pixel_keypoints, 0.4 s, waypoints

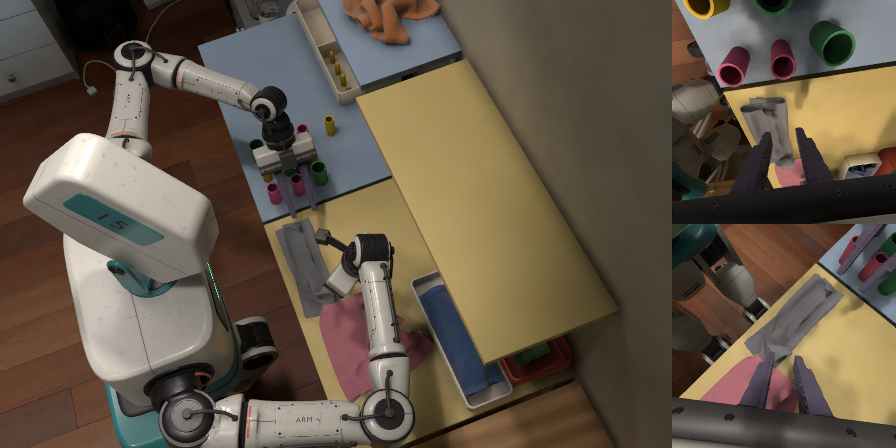R 1 117 1554, -24 27 93, 57 -74 36, 30. L -75 -36 1648, 25 82 51, 94 -34 9, 37. Base. Camera 1515, -9 -47 -88

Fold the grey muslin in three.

R517556508495593504504564506 L454404501481468498457480498 B500500500
